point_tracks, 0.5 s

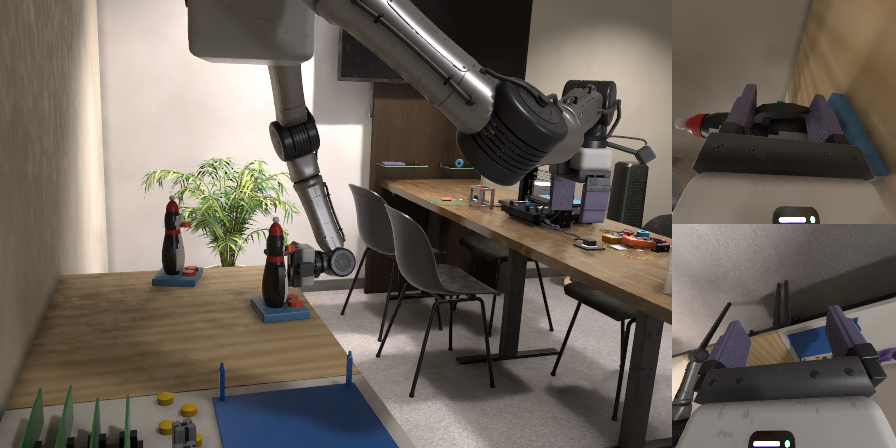R 399 -25 1046, -4 98 22, 12 22 -97, 94. L -156 104 1496, -92 5 -38, -4 98 21, 61. Base. Camera 1323, 4 -98 -22
0: (583.4, 135.3, 1.020)
1: (558.8, 201.4, 1.101)
2: (592.4, 214.8, 0.991)
10: (316.5, 262.8, 1.542)
11: (269.3, 282.9, 1.505)
12: (269.8, 250.1, 1.487)
base: (0.000, 0.000, 0.000)

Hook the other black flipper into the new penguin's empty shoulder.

0: (583.4, 135.3, 1.020)
1: (558.8, 201.4, 1.102)
2: (592.4, 214.8, 0.991)
10: (316.6, 263.1, 1.542)
11: (269.3, 286.3, 1.506)
12: (269.9, 247.3, 1.486)
